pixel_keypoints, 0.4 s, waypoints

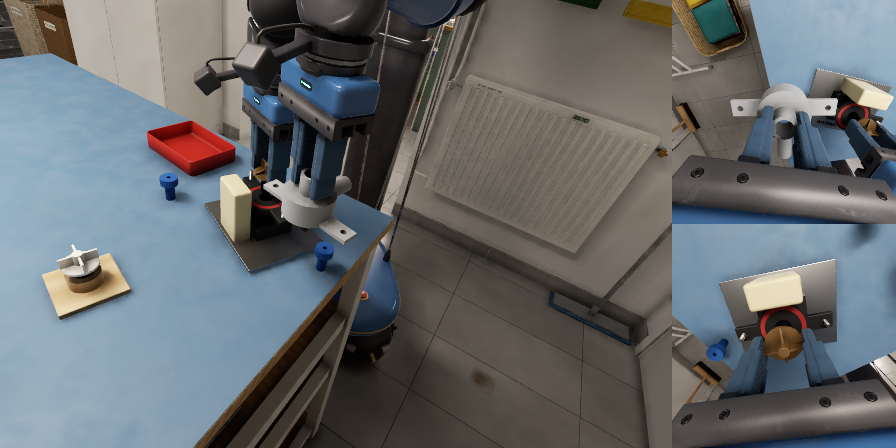R -103 -86 576, -18 78 61, -57 -58 58, 41. L -26 -50 421, -17 78 61, -60 -57 56, 25. Base. Camera 418, 17 -78 -61

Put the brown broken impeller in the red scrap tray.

R412225517417359520403339510 L493267500468420494486444507
